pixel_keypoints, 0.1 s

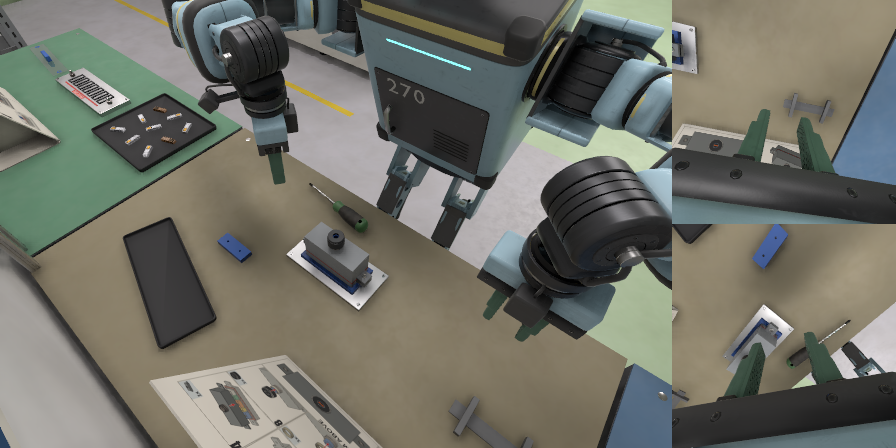R -106 -103 645, 1 63 78, -23 -75 62, 46. L 217 121 454, 1 62 78, 75 51 -42, 33. Base. Camera 1504, -1 -62 -78

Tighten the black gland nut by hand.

R402302523419408522415374520 L713568499690661499650622499 B500500500
